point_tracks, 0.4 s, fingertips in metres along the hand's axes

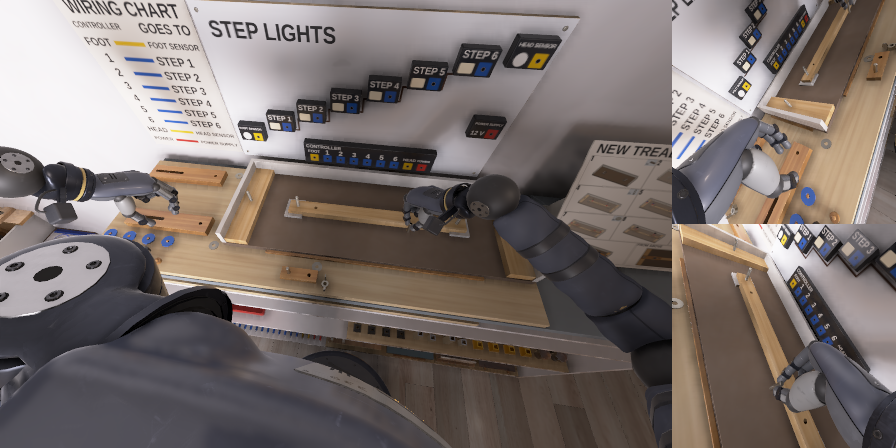R 184 -1 607, 0 56 83, -53 -70 47, 0, tips 15 37 124, 16 55 126, 6 45 65, -10 42 58, -22 42 52. L -395 -21 559, 0 56 83, -68 61 -41, 35, tips 15 -22 124, 24 -72 125, 7 -72 125, -10 -40 66, -21 -39 59. Base. Head 26 56. Camera 1470, 0 -56 -83
0: (424.8, 189.8, 0.507)
1: (412.8, 225.5, 0.602)
2: (407.2, 219.8, 0.612)
3 thumb: (0.015, 0.037, 0.124)
4 index: (0.016, 0.055, 0.126)
5 middle: (0.006, 0.045, 0.065)
6 ring: (-0.010, 0.042, 0.058)
7 little: (-0.022, 0.042, 0.052)
10: (122.3, 175.6, 0.459)
11: (148.2, 220.9, 0.548)
12: (171.8, 206.6, 0.570)
13 thumb: (0.015, -0.022, 0.124)
14 index: (0.024, -0.072, 0.125)
15 middle: (0.007, -0.072, 0.125)
16 ring: (-0.010, -0.040, 0.066)
17 little: (-0.021, -0.039, 0.059)
base: (0.000, 0.000, 0.000)
head: (0.455, 0.977)

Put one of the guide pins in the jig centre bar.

0: (455.6, 179.0, 0.524)
1: (439.2, 215.3, 0.619)
2: (433.4, 209.9, 0.629)
3 thumb: (0.016, 0.044, 0.122)
4 index: (0.017, 0.048, 0.123)
5 middle: (0.006, 0.044, 0.065)
6 ring: (-0.011, 0.042, 0.058)
10: (122.3, 175.6, 0.460)
11: (148.1, 220.9, 0.548)
12: (171.8, 206.6, 0.570)
14 index: (0.024, -0.071, 0.125)
15 middle: (0.006, -0.071, 0.125)
16 ring: (-0.010, -0.040, 0.065)
head: (0.452, 0.978)
